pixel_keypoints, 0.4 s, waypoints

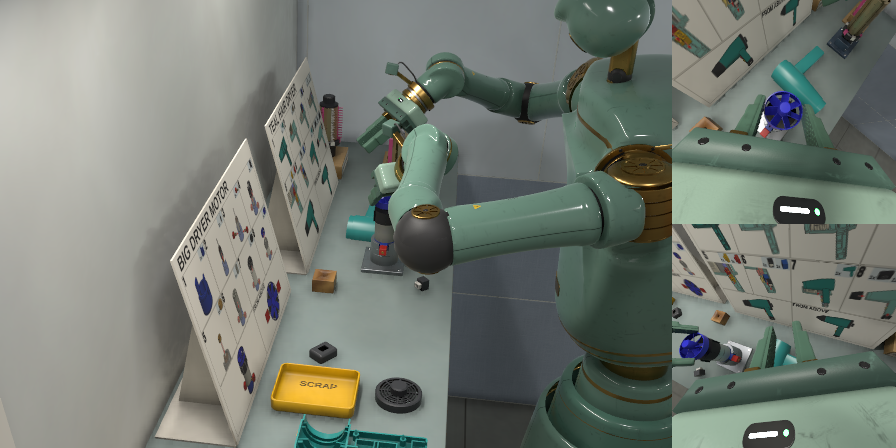R 62 -165 1787, -76 65 3, -35 -44 83, 24. L 98 -51 1643, -27 33 90, 93 -15 34, 51. Base. Camera 851, 3 -89 -46

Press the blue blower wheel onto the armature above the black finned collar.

R574320500 L573430503566463502536470504 B500500500
